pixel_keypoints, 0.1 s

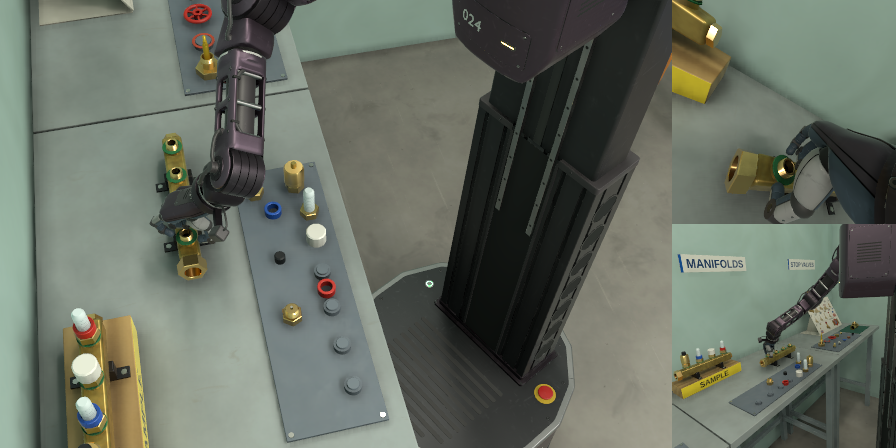R -236 24 1304, -1 60 80, -97 -19 14, 24, tips 12 14 90, 13 65 91, 5 37 54, -9 36 48, -18 35 44. Base. Camera 1123, 0 -60 -80

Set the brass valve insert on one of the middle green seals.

R336436485364513486335505486t501499500i500502500m500500506r500499504l501499503
